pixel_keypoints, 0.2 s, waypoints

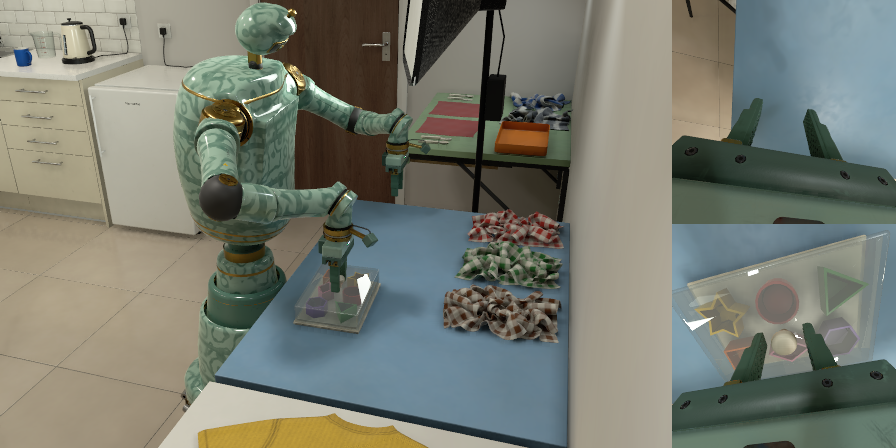R 6 138 1566, 1 90 43, -29 41 -86, 46. L 190 -110 2021, 3 91 42, -31 41 -86, 52. Base. Camera 1638, -2 -90 -43

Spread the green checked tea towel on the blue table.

R501517499505573499498593499 L560391499557452499562440499 B500500500
